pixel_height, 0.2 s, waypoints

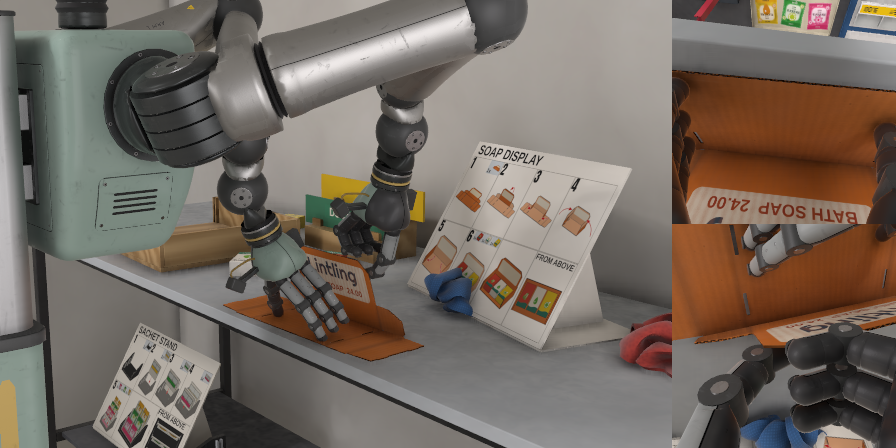R 51 353 1453, -19 95 24, -60 -31 74, 0, tips 0 0 145, 23 11 108, 0 11 108, -23 11 108. L -54 431 1467, 37 90 21, -61 7 79, 126, tips 0 75 145, 23 -72 147, 0 -74 147, -23 -74 147. Base. Camera 453, 0 19 98, 100 0 0

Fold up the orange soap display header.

R363271098500500501500t500501500i500500500m500500500r500500500 L301325003501501501490t500484505i500528506
